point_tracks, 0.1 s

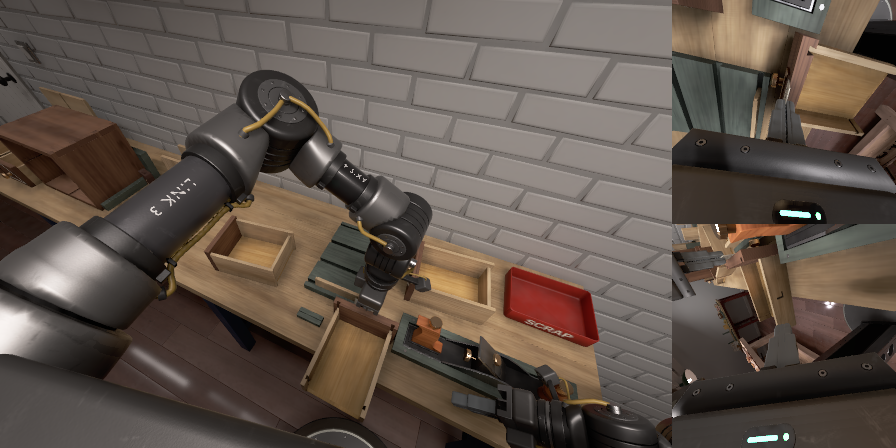R 229 327 496, -75 14 64, 53 71 46, 0. L 77 187 627, -9 66 75, -42 65 -63, 0. Base. Camera 1575, 0 -67 -74
0: (539.1, 420.8, 0.419)
1: (456.9, 396.9, 0.492)
2: (460.3, 401.3, 0.501)
10: (378.7, 276.8, 0.538)
11: (366.4, 306.5, 0.621)
12: (369.3, 299.3, 0.634)
base: (0.000, 0.000, 0.000)

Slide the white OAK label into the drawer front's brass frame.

0: (539.1, 420.8, 0.419)
1: (457.0, 396.9, 0.492)
2: (460.4, 401.3, 0.501)
10: (378.7, 278.3, 0.540)
11: (366.4, 307.7, 0.624)
12: (369.3, 300.5, 0.636)
